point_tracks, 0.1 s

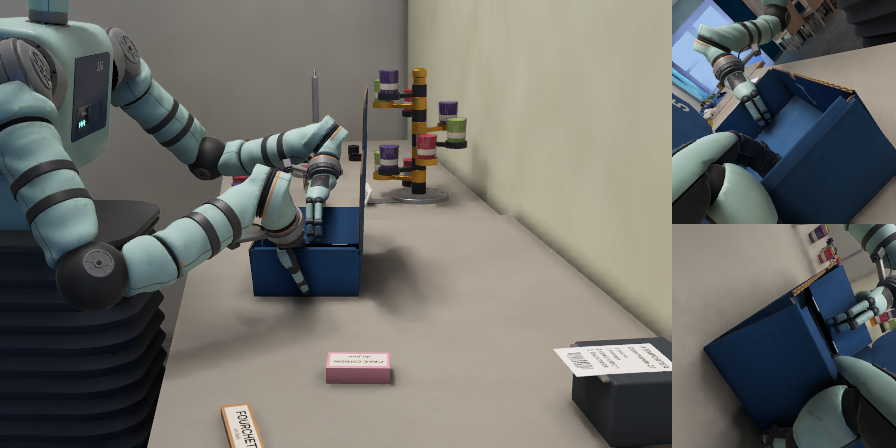R -51 101 1426, 31 93 19, 10 -23 97, 5, tips 11 30 104, 17 46 103, 4 48 103. L -38 21 1643, 0 99 12, 6 -12 99, 50, tips 12 -8 104, 18 -71 105, 3 -71 105. Base. Camera 464, -2 -97 -25
0: (279.8, 216.1, 1.403)
1: (302.6, 287.6, 1.414)
2: (304.6, 283.1, 1.438)
3: (0.011, 0.030, 0.104)
4: (0.017, 0.046, 0.103)
5: (0.004, 0.048, 0.103)
10: (314.2, 169.6, 1.629)
11: (316.2, 231.6, 1.678)
12: (312.9, 236.6, 1.608)
13: (0.012, -0.008, 0.104)
14: (0.018, -0.071, 0.105)
15: (0.003, -0.071, 0.105)
base: (0.000, 0.000, 0.000)

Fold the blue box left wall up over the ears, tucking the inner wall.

0: (280.3, 219.5, 1.402)
1: (303.2, 290.5, 1.417)
2: (304.7, 286.5, 1.436)
3: (0.014, 0.050, 0.097)
4: (0.017, 0.039, 0.101)
5: (0.003, 0.047, 0.103)
10: (314.8, 170.8, 1.627)
11: (316.6, 232.4, 1.677)
12: (313.5, 237.8, 1.611)
13: (0.013, -0.012, 0.104)
14: (0.018, -0.070, 0.105)
15: (0.003, -0.070, 0.105)
